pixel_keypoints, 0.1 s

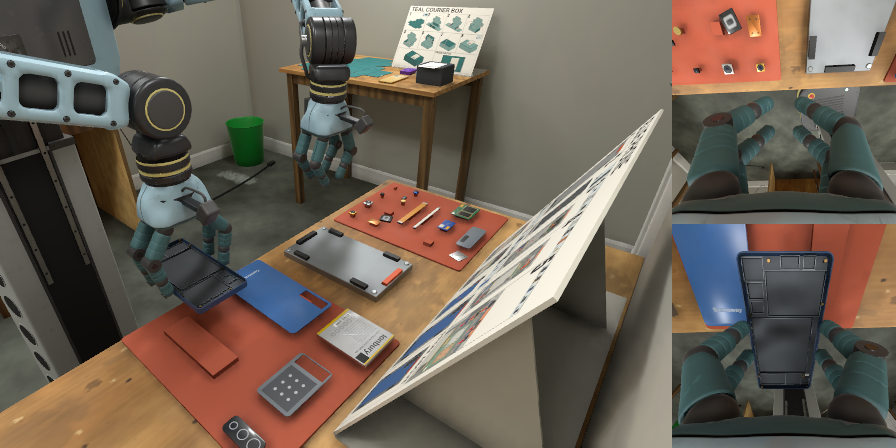R -202 57 575, 1 86 52, -65 40 -64, 71, tips 19 -42 131, 19 44 131, -19 44 131, -19 -43 131. L -20 -93 753, -5 83 56, -68 38 -62, 21, tips 19 18 131, 19 -18 131, -19 -18 131, -19 18 131. Base. Camera 405, -2 -86 -51

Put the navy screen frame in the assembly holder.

R333443499375542491327580508t500512499i500481499m500482499r500517499 L490323499478427497496415502t500500500i500500500m500500500r500500500 B503502500
